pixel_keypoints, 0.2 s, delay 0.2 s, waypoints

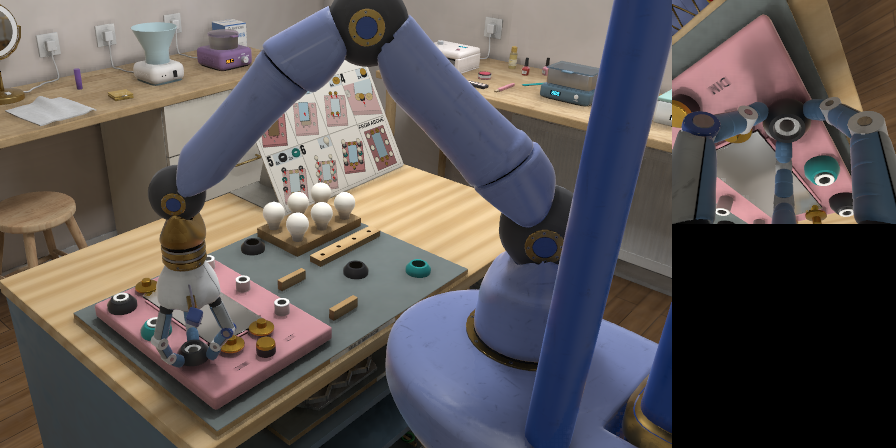R -207 183 1021, 0 89 46, -97 -11 21, 39, tips 0 -26 146, 25 14 146, -24 14 146. Base. Camera 696, 1 -89 -46

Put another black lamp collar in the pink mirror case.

R352587503374693506346686502t500516494i478488490m521490491 B500500500
